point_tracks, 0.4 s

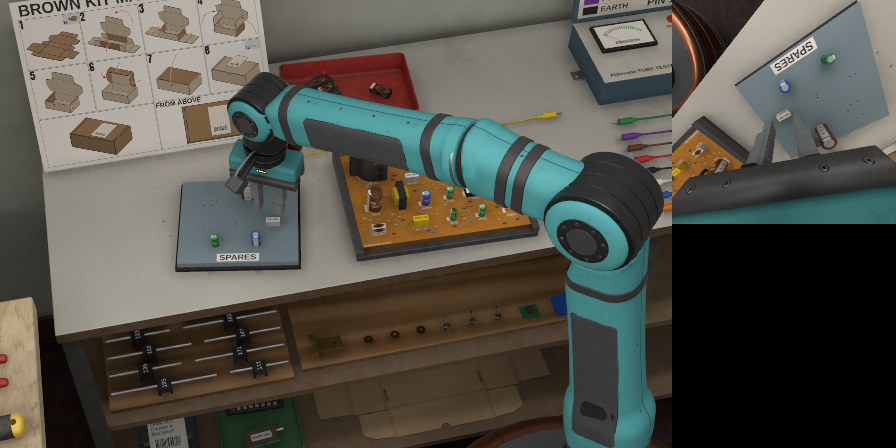R -110 -33 1848, 0 63 77, -96 -22 18, 26. Camera 2287, 1 -63 -77
0: (265.0, 153.6, 1.755)
1: (281.8, 206.2, 1.844)
2: (255.2, 200.1, 1.852)

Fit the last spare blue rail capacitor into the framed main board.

0: (249.9, 174.8, 1.739)
1: (267.6, 225.7, 1.829)
2: (239.8, 222.3, 1.833)
